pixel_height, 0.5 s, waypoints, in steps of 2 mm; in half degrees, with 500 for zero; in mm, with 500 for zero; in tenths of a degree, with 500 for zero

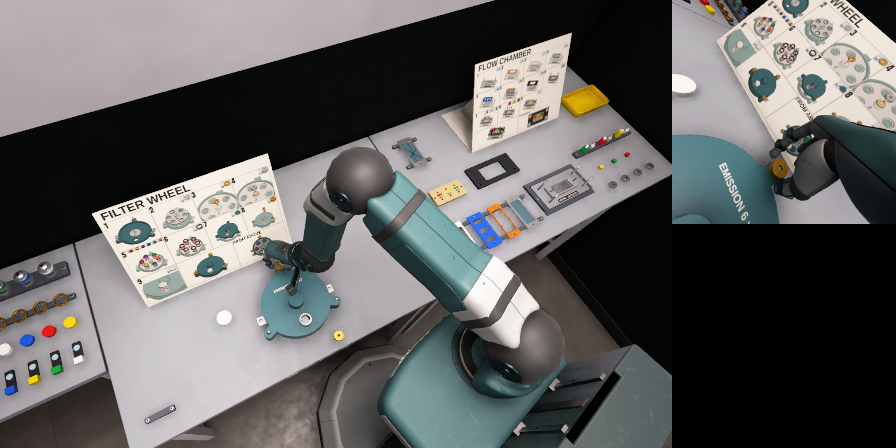R -62 1044 427, 0 100 0, -78 0 63, 9, tips 3 30 124, 30 64 126, 7 44 68. Base. Camera 1943, 8 88 47, 100 -9 0

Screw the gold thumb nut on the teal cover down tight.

R278264450500500500492t515516498i492482495m500500502 B500500500
